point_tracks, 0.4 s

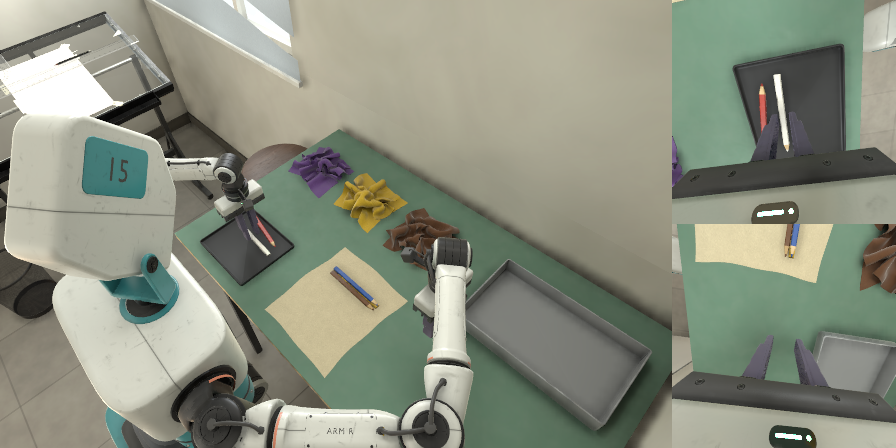R 224 223 964, 7 65 76, 73 -55 40, 40. L -254 26 1293, 7 65 76, -76 53 -38, 21. Base. Camera 1025, -7 -65 -76
0: (441.0, 294.9, 0.873)
1: (426.3, 331.6, 0.952)
2: (443.4, 314.3, 0.976)
10: (240.7, 204.4, 1.202)
11: (244.7, 235.3, 1.286)
12: (255.9, 227.9, 1.301)
base: (0.000, 0.000, 0.000)

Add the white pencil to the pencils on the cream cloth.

0: (441.0, 294.9, 0.873)
1: (426.3, 331.6, 0.952)
2: (443.3, 314.3, 0.976)
10: (241.4, 205.0, 1.205)
11: (245.3, 235.7, 1.289)
12: (256.5, 228.4, 1.304)
